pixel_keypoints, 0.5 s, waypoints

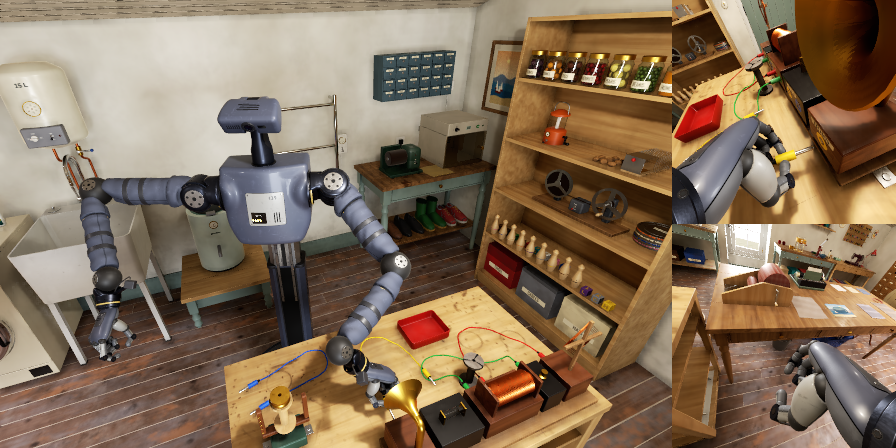R -614 374 991, 38 84 38, -24 49 -84, 14, tips 17 26 106, 18 67 108, 6 44 74, -10 40 66, -21 39 60. L 141 500 940, 15 97 19, -94 20 -28, 2, tips 17 -34 106, 18 -57 108, 7 -45 62, -10 -43 56, -22 -42 50. Base. Camera 1798, -4 -86 -50

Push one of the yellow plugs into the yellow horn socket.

R263645501295681504284699497t500500500i500501499m500500500r500500501l500500500 L545713498548772499552770496t501494497i501507496m500500500r499499499l500500500 B500500500
